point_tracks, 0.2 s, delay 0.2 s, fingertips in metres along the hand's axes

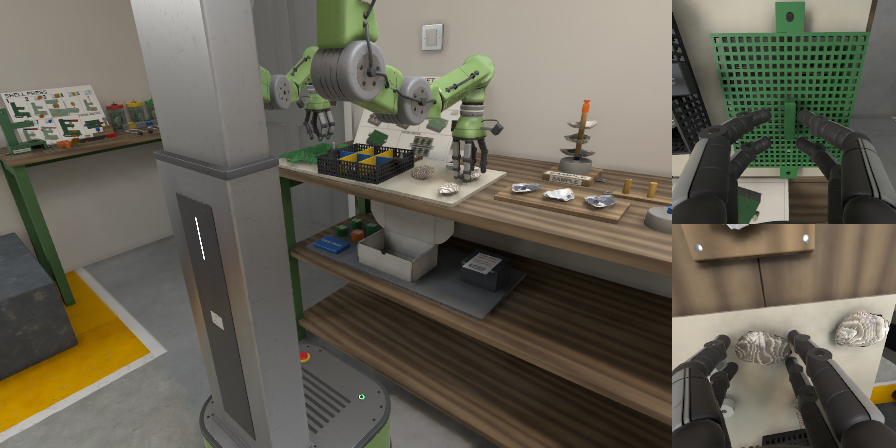R 356 -145 1119, 0 93 36, -74 24 -62, 64, tips 18 -68 146, 18 12 156, -18 9 156, -18 -65 146. L -60 -321 1475, 6 92 39, -70 -25 67, 30, tips 18 23 146, 18 -23 146, -18 -23 146, -18 23 147. Base. Camera 1180, -6 -92 -40
0: (468.9, 126.2, 1.076)
1: (472.0, 168.0, 1.145)
2: (455.3, 173.0, 1.093)
3 thumb: (0.018, -0.068, 0.146)
4 index: (0.018, 0.012, 0.156)
5 middle: (-0.018, 0.009, 0.156)
6 ring: (-0.018, -0.065, 0.146)
10: (316.1, 100.6, 1.428)
11: (314.0, 134.1, 1.492)
12: (323.2, 135.5, 1.458)
13 thumb: (0.018, 0.023, 0.146)
14 index: (0.018, -0.023, 0.146)
15 middle: (-0.018, -0.023, 0.146)
16 ring: (-0.018, 0.023, 0.147)
base: (0.000, 0.000, 0.000)

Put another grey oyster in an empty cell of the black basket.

0: (470.1, 129.9, 1.085)
1: (473.4, 171.1, 1.155)
2: (456.6, 176.3, 1.101)
3 thumb: (0.018, -0.070, 0.146)
5 middle: (-0.018, 0.009, 0.155)
10: (315.9, 100.6, 1.427)
11: (313.9, 134.1, 1.491)
12: (323.1, 135.4, 1.458)
